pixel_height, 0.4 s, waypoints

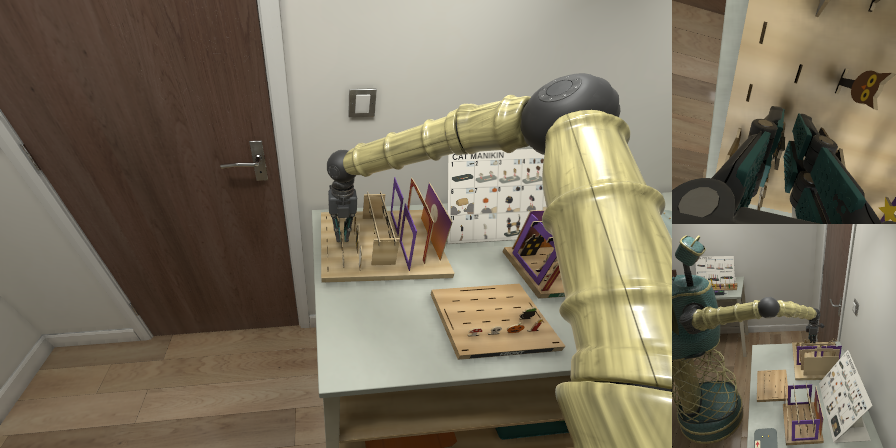R 19 600 724, 0 100 0, 100 0 4, 13. Base. Camera 673, 0 61 79, 100 0 0

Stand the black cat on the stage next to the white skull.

R341235061500500500487 B500500500
